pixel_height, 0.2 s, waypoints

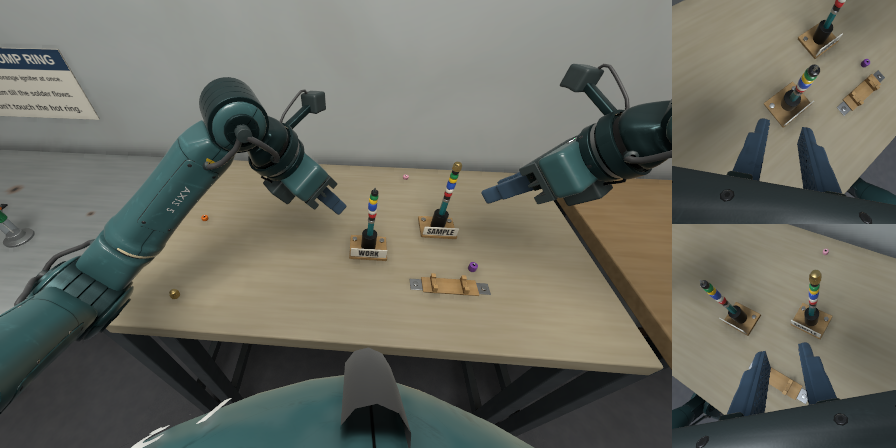R 238 271 338, -36 79 49, 81 0 59, 30. L -8 316 368, 48 82 30, 56 -4 -82, 30. Base. Head 5 45. Camera 473, 0 71 70, 100 0 0

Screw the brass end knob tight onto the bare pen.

L304211140491485506500 B500500500
